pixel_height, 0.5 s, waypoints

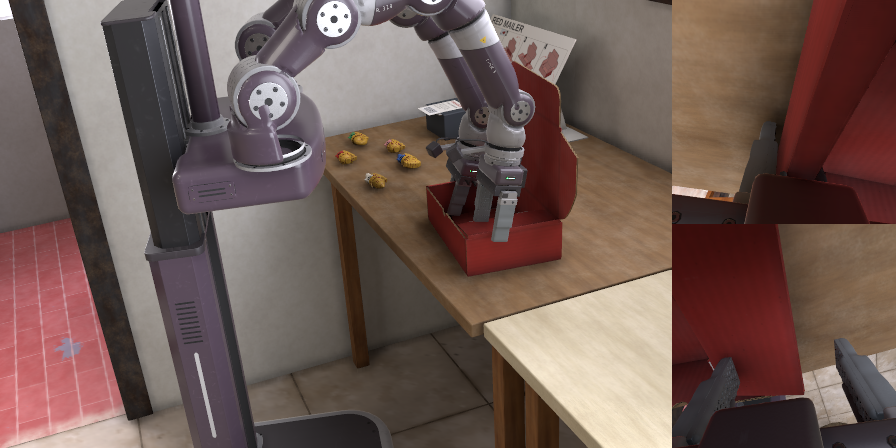R 213 659 1316, -20 98 -6, 18 -3 -98, 85. L 174 734 1568, -32 95 1, 16 6 -99, 16. Base. Camera 754, -5 43 90, 99 11 0

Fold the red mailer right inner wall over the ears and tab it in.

R488225087520500505489 L451208016501500503497 B500500500
